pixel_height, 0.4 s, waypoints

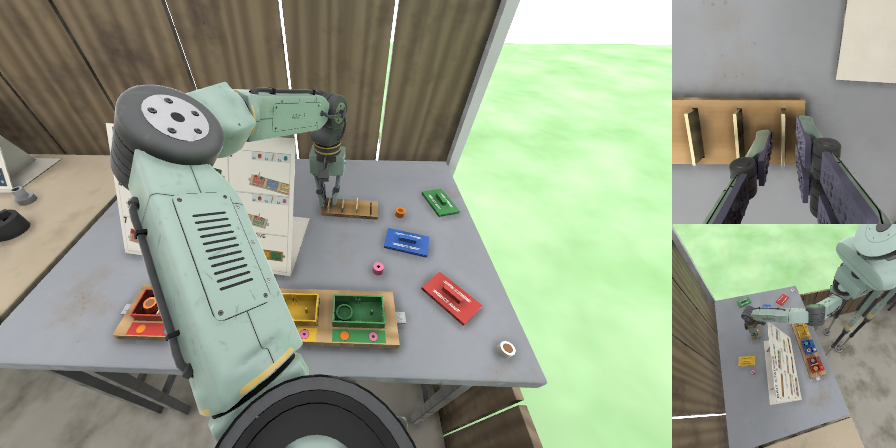R -20 483 573, 0 100 0, -99 0 11, 20. Base. Camera 523, 0 72 70, 100 0 0

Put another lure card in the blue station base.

R328197038500500500500 B500500500
